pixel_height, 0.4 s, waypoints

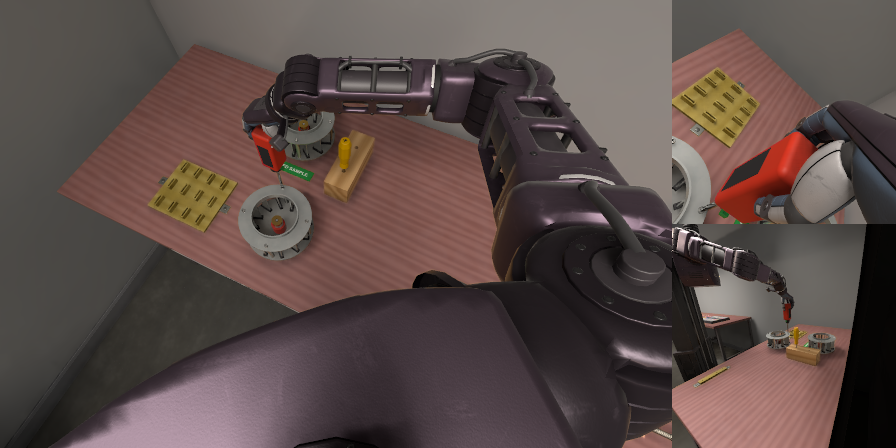R -137 504 392, -1 100 2, -89 -2 46, 36, tips 12 15 104, 17 63 105, 3 63 105, -10 63 102, -23 59 92. Base. Head -20 67. Camera 787, 0 92 39, 100 0 0

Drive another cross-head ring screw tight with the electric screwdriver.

R268143277499502500485t502535487i500480495m500490497r501494499l500500500
